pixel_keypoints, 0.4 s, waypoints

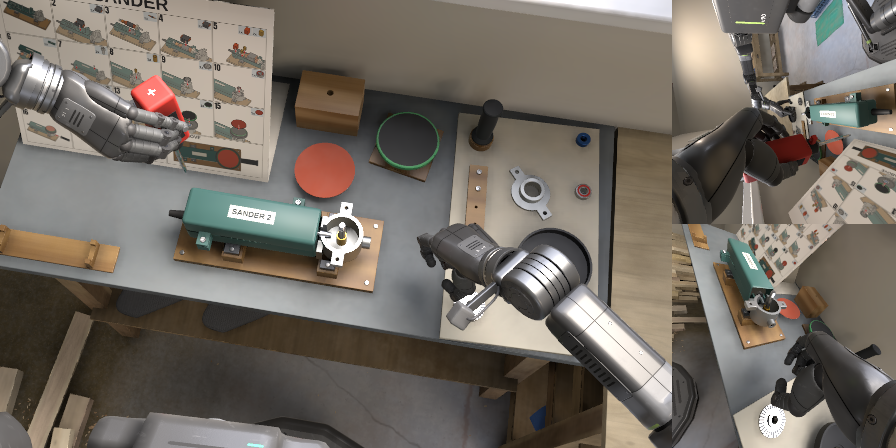R 151 76 1111, -14 42 90, -53 -79 29, 12, tips 18 28 106, 18 66 108, 7 43 74, -10 40 66, -21 39 59. L -232 -126 970, 57 -17 80, -60 -75 27, 35, tips 16 -21 124, 21 -72 125, 3 -71 125, -12 -71 121, -27 -88 110. Base. Camera 1143, 0 -36 -93

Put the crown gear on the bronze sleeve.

R658568527641627524626597526t500500500i500500500m500500499r500500500l500500500 L242363500312336498329371502t502458483i499523493m501515495r501507498l500500500 B500500500
